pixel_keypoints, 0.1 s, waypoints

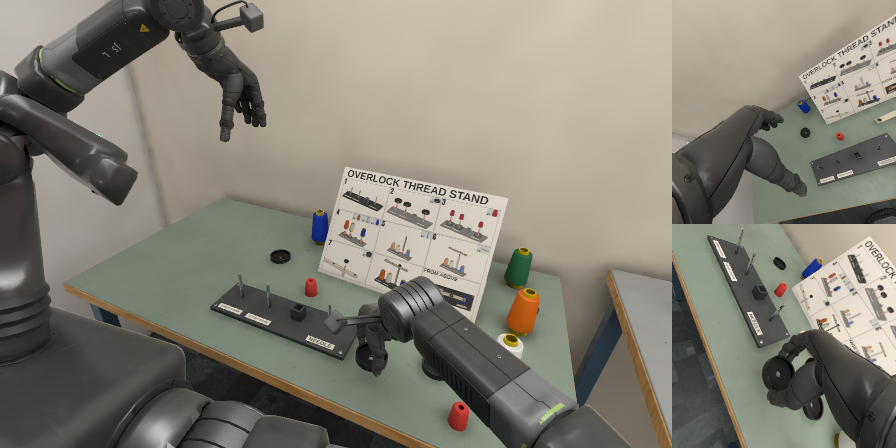R 65 237 659, -1 88 47, -19 -47 86, 53, tips 15 10 124, 24 79 125, 6 79 125, -10 40 62, -21 39 56. L -166 -175 645, -2 88 47, -32 44 -84, 96, tips 15 12 123, 21 -106 124, 4 -106 125, -13 -107 122, -28 -104 102. Base. Camera 1333, 1 -88 -47

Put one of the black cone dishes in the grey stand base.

R541564444542666456532631441t500515499i500491499m500491498r500500496l500500497 L400245501389365501423345500
